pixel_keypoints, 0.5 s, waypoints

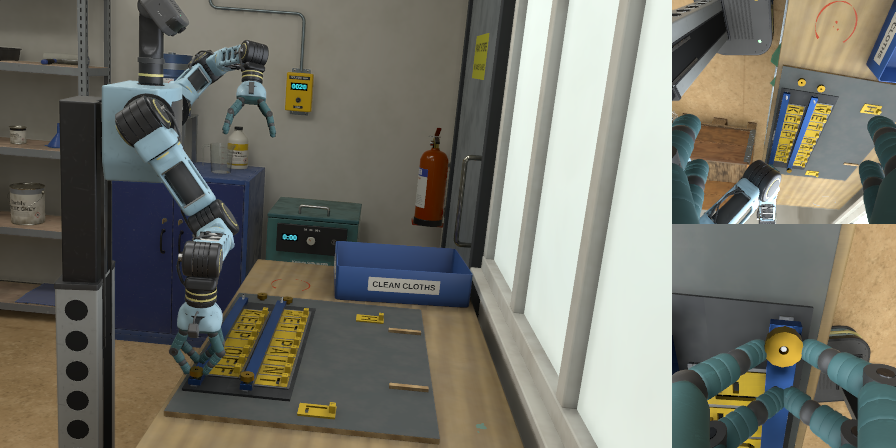R -272 275 1353, -10 95 31, -99 -8 -7, 19, tips 19 -17 130, 19 18 131, -19 5 126, -19 -5 126. L -242 -264 1921, -4 99 -11, 99 5 11, 112, tips 19 66 131, 19 -66 131, -19 -66 131, -19 66 131. Base. Camera 652, 7 -97 -23

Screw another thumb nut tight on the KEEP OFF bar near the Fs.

R366625497370709494360705501t500523490i499466481m500479487r500521487 L415296500437361500390356500 B500500500
